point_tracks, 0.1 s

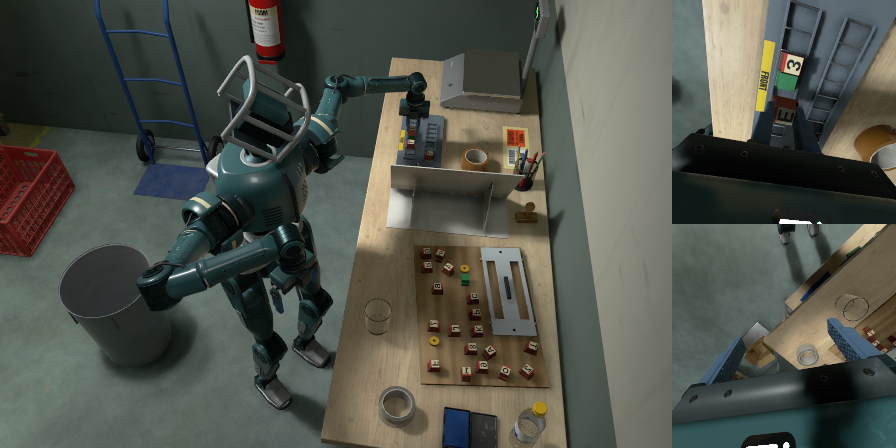R -99 172 1451, 3 65 76, 66 -59 48, 110. L 295 -370 2230, 3 65 76, 99 11 -13, 25. Base. Camera 1560, -3 -65 -76
0: (291.4, 263.2, 1.360)
1: (277.2, 308.6, 1.420)
2: (312.9, 275.3, 1.482)
10: (414.0, 102.0, 2.138)
11: (417.5, 127.6, 2.227)
12: (405.8, 126.6, 2.233)
base: (0.000, 0.000, 0.000)

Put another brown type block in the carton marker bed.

10: (413.7, 103.9, 2.144)
11: (413.9, 129.1, 2.234)
12: (408.7, 128.7, 2.236)
